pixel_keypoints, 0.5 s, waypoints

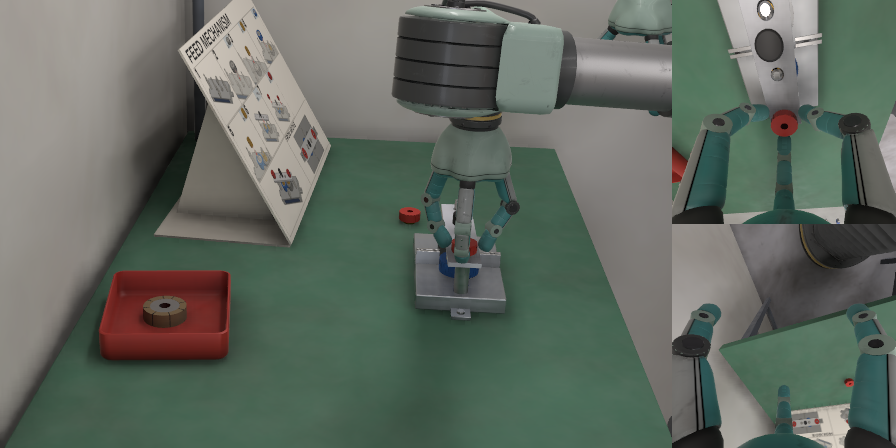R 443 -200 1614, -3 92 39, -77 22 -59, 142, tips 0 -82 147, 71 41 147, -71 41 147. L 154 22 1293, -3 92 39, 95 -9 30, 38, tips 0 27 146, 24 -14 147, -23 -13 146. Base. Camera 605, 3 -92 -39

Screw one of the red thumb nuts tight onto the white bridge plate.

R804181500825288500759313500 L635385500623512514630542486t500499500i500500500m500500500 B500500499
